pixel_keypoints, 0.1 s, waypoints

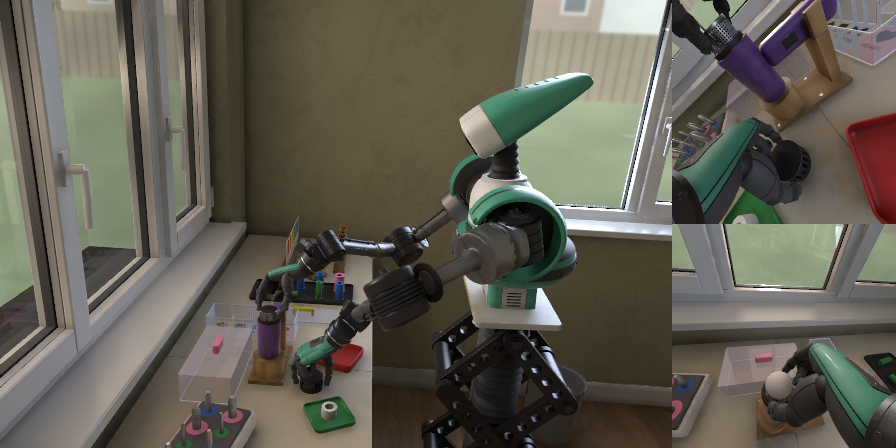R -166 213 1310, -30 95 -12, -85 -20 49, 30, tips 15 15 124, 15 78 125, 7 44 74, -10 40 66, -21 39 60. L -62 391 1313, -3 95 32, 100 4 -3, 41, tips 14 -9 124, 15 -85 125, 6 -44 64, -10 -43 56, -22 -42 51. Base. Camera 1563, 4 -95 -32

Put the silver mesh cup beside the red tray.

R447561499439632501426625498t500503500i500495500m499500501r499500500l500500501 L475668500488731500461730500t501503500i500497500m500500505r500502507l501502506 B500500500
